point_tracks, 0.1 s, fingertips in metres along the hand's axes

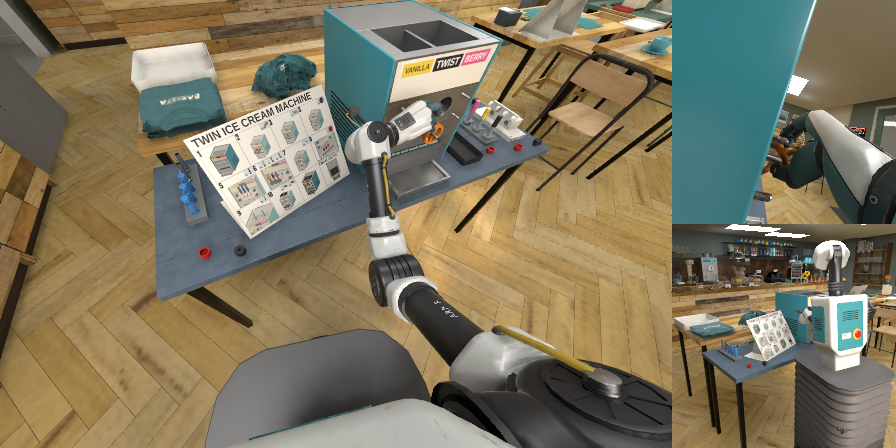R 246 -282 616, 67 -17 73, 58 -48 -65, 31, tips 15 23 124, 23 68 125, 7 70 126, -10 42 58, -22 41 52. Base. Head -12 48. Camera 1316, 3 -56 -83
0: (405.4, 112.0, 0.529)
1: (417.0, 127.3, 0.632)
2: (432.5, 112.9, 0.599)
3 thumb: (0.015, 0.023, 0.124)
4 index: (0.023, 0.068, 0.125)
5 middle: (0.007, 0.070, 0.126)
6 ring: (-0.010, 0.042, 0.058)
7 little: (-0.022, 0.041, 0.052)
base: (0.000, 0.000, 0.000)
head: (-0.203, 0.844)

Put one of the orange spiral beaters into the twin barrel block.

0: (405.3, 112.2, 0.529)
1: (414.0, 130.0, 0.639)
2: (435.6, 110.1, 0.593)
3 thumb: (0.015, 0.013, 0.124)
4 index: (0.023, 0.077, 0.125)
5 middle: (0.007, 0.077, 0.125)
6 ring: (-0.010, 0.041, 0.063)
7 little: (-0.021, 0.040, 0.057)
